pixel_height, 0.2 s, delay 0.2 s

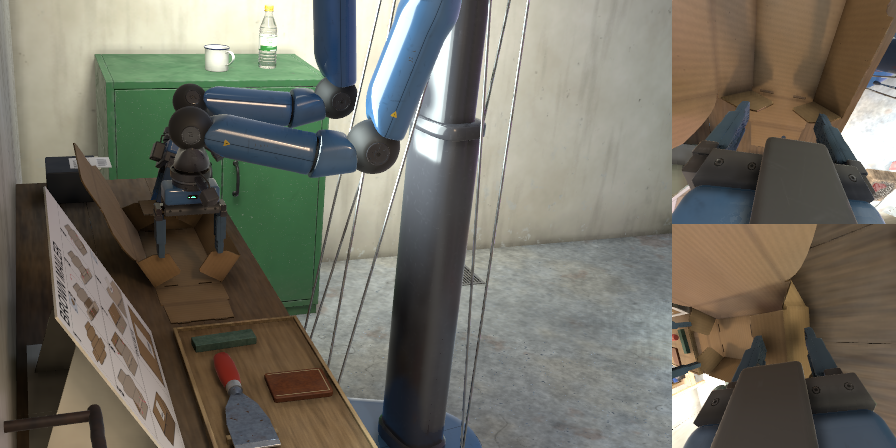R -325 636 1696, -20 82 -53, -37 44 82, 57. L -225 627 1443, -1 100 5, 95 0 33, 94. Base. Camera 708, 2 37 93, 100 -6 0

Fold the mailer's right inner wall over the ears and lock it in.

R159201069501500499499 L188252069500500500457 B500500500
